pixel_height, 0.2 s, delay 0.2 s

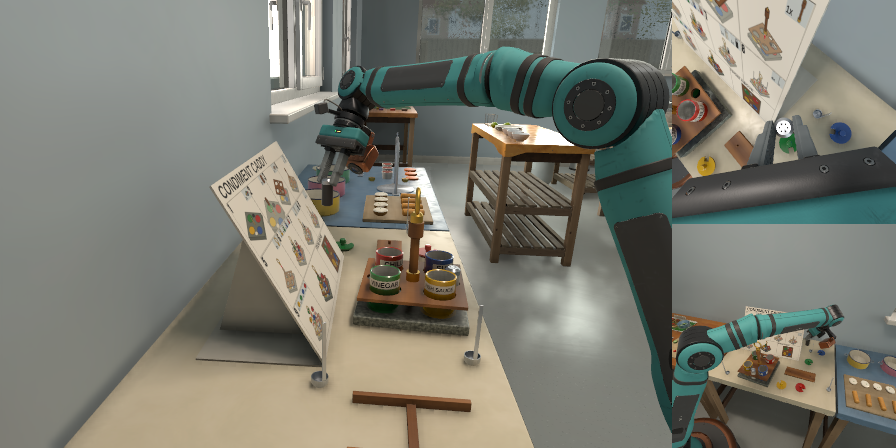R -15 231 1040, -33 86 -38, -77 -1 64, 25. Camera 408, 0 31 95, 100 -1 0

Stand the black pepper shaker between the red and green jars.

R347183195500471499476
